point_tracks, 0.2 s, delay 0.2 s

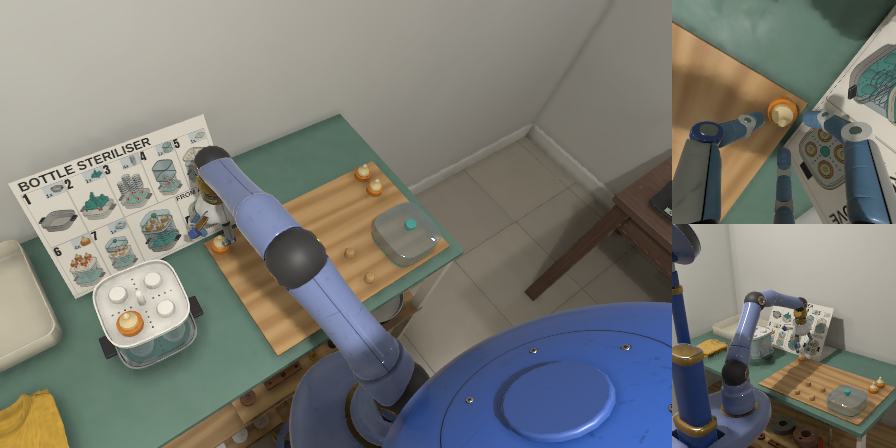R -284 17 1188, -15 54 82, -60 -71 36, 51, tips 0 -34 147, 29 17 147, -29 17 146. Base. Camera 1111, 14 -55 -82
0: (215.1, 201.4, 1.089)
1: (225.2, 240.9, 1.175)
2: (210.0, 219.7, 1.201)
3: (0.000, -0.034, 0.147)
4: (0.029, 0.017, 0.147)
5: (-0.029, 0.017, 0.146)
base: (0.000, 0.000, 0.000)

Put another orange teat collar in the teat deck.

0: (216.0, 204.3, 1.098)
1: (227.0, 244.9, 1.182)
2: (209.8, 220.7, 1.212)
3: (0.000, -0.039, 0.147)
4: (0.033, 0.020, 0.147)
5: (-0.034, 0.020, 0.146)
